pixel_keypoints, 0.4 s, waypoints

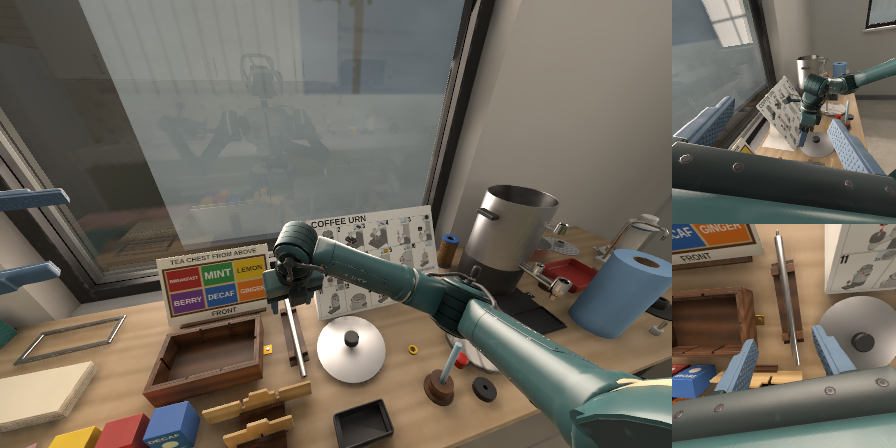R -101 181 512, -17 71 69, 91 -15 39, 64. L -343 8 265, 83 -22 52, 50 72 -49, 110. Base. Camera 590, 0 -86 -50

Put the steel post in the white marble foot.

R453601550440653539475637524 L088555500
